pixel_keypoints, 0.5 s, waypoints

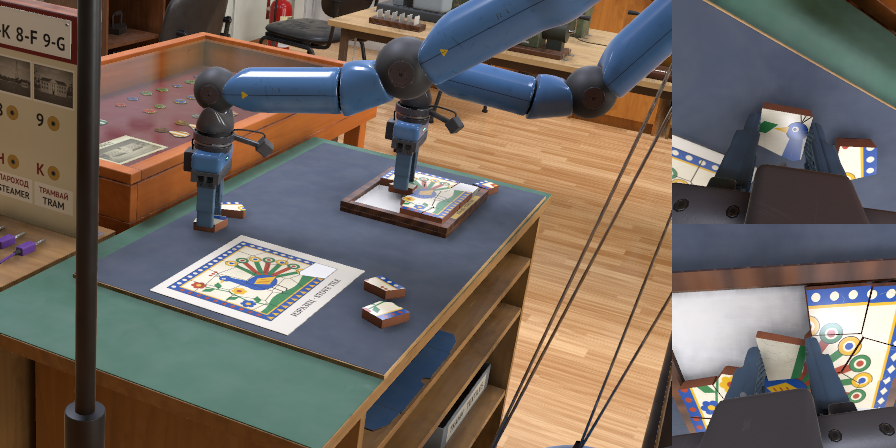R 133 -87 1960, -10 92 38, 30 -33 89, 39. L -221 -17 1742, -10 92 37, 13 -36 92, 43. Base. Camera 687, 10 -92 -37

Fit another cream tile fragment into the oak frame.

R573351494563443502569429497 L377387500377477498369493503 B500500500
